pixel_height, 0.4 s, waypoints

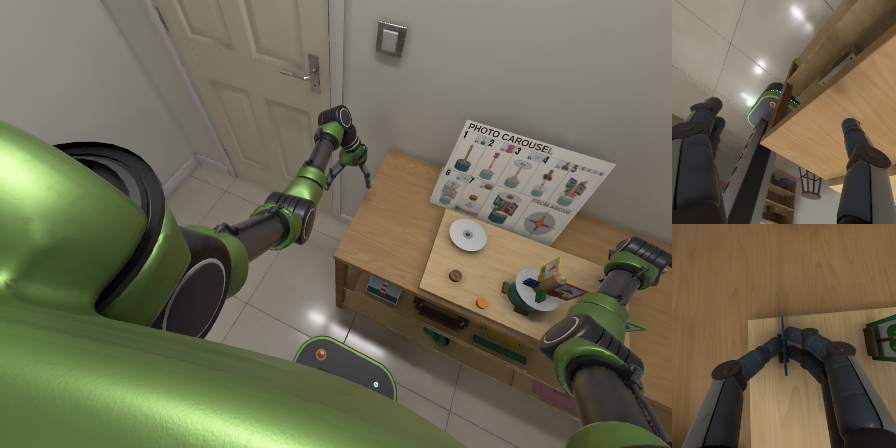R 837 776 252, 52 82 -25, -43 0 -90, 0, tips 0 -9 146, 12 9 147, -12 7 147. L 40 772 585, -12 95 -28, 98 15 10, 126, tips 0 75 145, 12 -74 147, -12 -74 147. Base. Camera 870, 0 87 49, 100 0 0

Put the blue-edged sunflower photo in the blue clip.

R631276105500500500499t500508497i500493497m500494497 L347184098 B500500500
